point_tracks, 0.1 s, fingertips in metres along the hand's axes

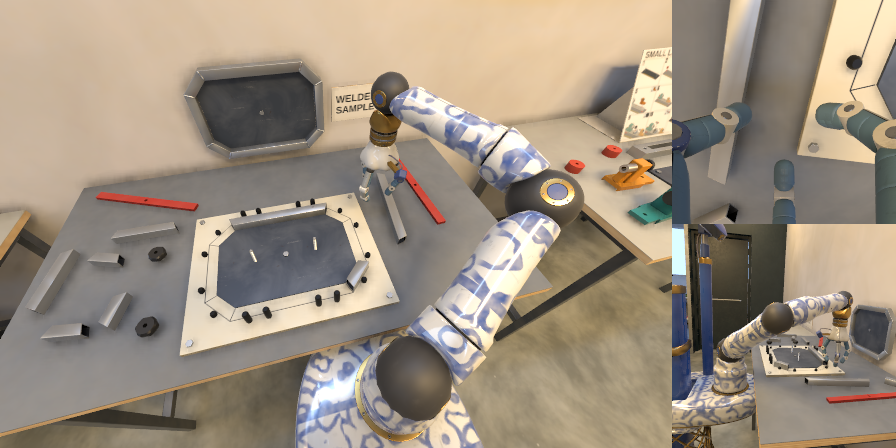R 104 -93 699, -1 65 76, -99 -10 7, 56, tips 0 -36 147, 31 18 146, -31 18 146. Base. Camera 562, 0 -64 -77
0: (379.5, 150.1, 0.608)
1: (387.4, 189.7, 0.696)
2: (359.3, 187.2, 0.702)
3 thumb: (0.000, -0.036, 0.147)
4 index: (0.031, 0.018, 0.146)
5 middle: (-0.031, 0.018, 0.146)
base: (0.000, 0.000, 0.000)

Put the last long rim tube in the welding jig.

0: (393.6, 154.7, 0.624)
1: (399.8, 190.9, 0.717)
2: (372.7, 192.1, 0.714)
3 thumb: (0.000, -0.037, 0.147)
